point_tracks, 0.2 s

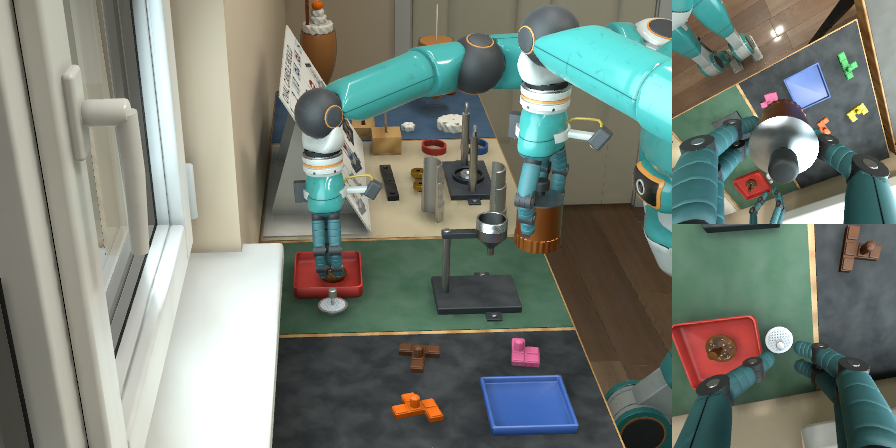R -7 59 1529, 7 93 36, -5 36 -93, 21, tips 0 -19 146, 12 19 147, -12 19 147. L 257 -13 1290, 2 89 46, -47 41 -78, 48, tips 0 33 145, 12 -34 146, -12 -31 146. Base. Camera 836, -2 -89 -46
0: (324.3, 187.1, 1.486)
1: (331.0, 256.3, 1.548)
2: (329.4, 267.0, 1.510)
3: (0.000, -0.019, 0.146)
4: (0.012, 0.019, 0.147)
5: (-0.012, 0.019, 0.147)
10: (542.1, 125.5, 1.235)
11: (526.9, 223.9, 1.263)
12: (543.8, 202.2, 1.317)
13: (0.000, 0.033, 0.145)
14: (0.012, -0.034, 0.146)
15: (-0.012, -0.031, 0.146)
base: (0.000, 0.000, 0.000)

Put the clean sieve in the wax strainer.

0: (324.5, 197.2, 1.496)
1: (331.9, 265.7, 1.558)
2: (326.6, 276.6, 1.520)
4: (0.012, 0.018, 0.146)
10: (542.1, 125.0, 1.235)
11: (528.9, 221.0, 1.269)
12: (542.1, 204.0, 1.311)
13: (0.000, 0.006, 0.137)
14: (0.012, -0.010, 0.140)
15: (-0.012, -0.011, 0.141)
